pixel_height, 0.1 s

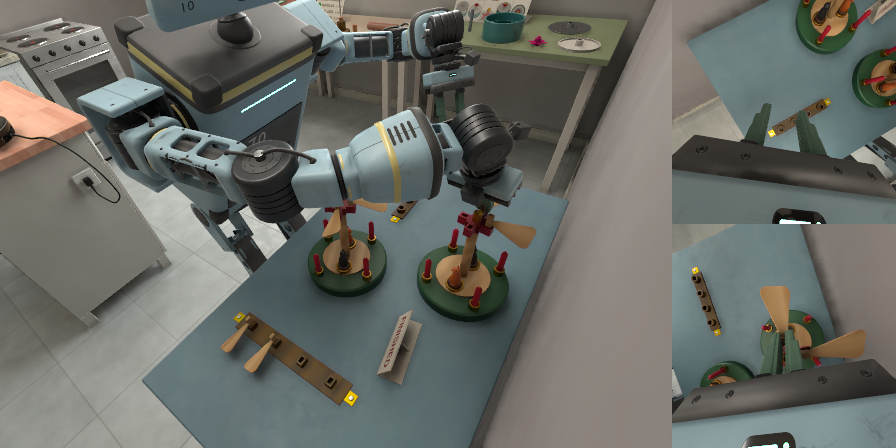R 240 468 503, 30 90 31, 73 -1 -68, 6. L 248 458 812, 10 91 -41, -97 0 -22, 36. Base. Camera 700, -7 70 71, 99 10 0

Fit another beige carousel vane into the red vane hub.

R483209219500500501494 L451120242500500500500
